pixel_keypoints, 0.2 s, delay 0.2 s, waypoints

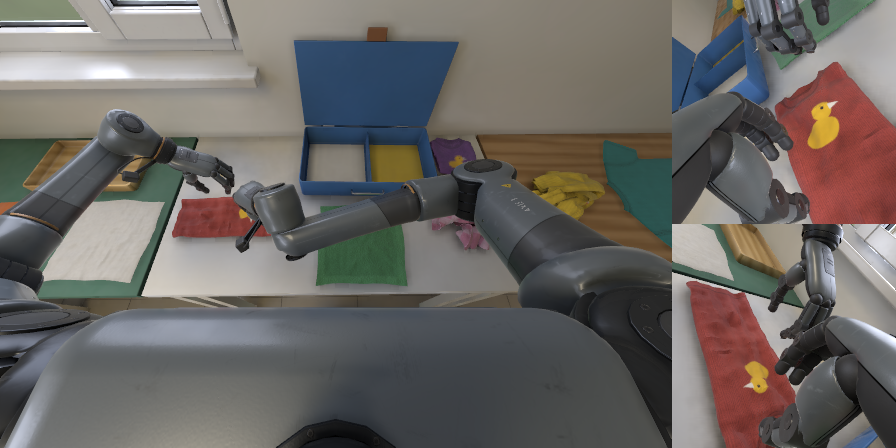R -206 -25 579, -12 34 93, -71 -69 16, 45, tips 16 16 123, 26 77 125, 6 78 125, -15 77 121. L -347 -103 650, 0 46 89, -99 9 -5, 46, tips 17 -16 123, 26 -78 125, 6 -78 125, -15 -78 121. Base. Head 0 63. Camera 625, 0 -45 -89

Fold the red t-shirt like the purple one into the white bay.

R395449510421496506400473506t500497500i500503500m500504500r500504500 L358403503368448502394444503t500503500i500497500m500497500r500497500 B500500500 E497499
